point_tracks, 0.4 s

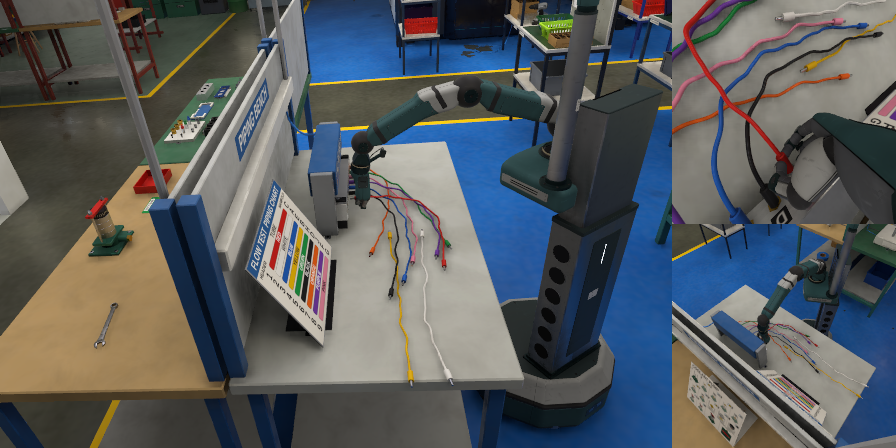R 79 -88 1757, -18 33 93, 13 94 -31, 2, tips 18 34 106, 19 57 108, 7 45 62. Base. Camera 964, -9 -83 -55
0: (365.2, 184.7, 1.646)
1: (356.7, 195.3, 1.761)
2: (357.6, 201.1, 1.754)
3: (0.018, 0.034, 0.106)
4: (0.019, 0.057, 0.108)
5: (0.007, 0.045, 0.062)
base: (0.000, 0.000, 0.000)

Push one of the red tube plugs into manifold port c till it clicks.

0: (364.6, 184.3, 1.645)
1: (356.1, 195.2, 1.759)
2: (356.9, 200.5, 1.753)
3: (0.019, 0.042, 0.103)
4: (0.020, 0.049, 0.102)
5: (0.007, 0.045, 0.063)
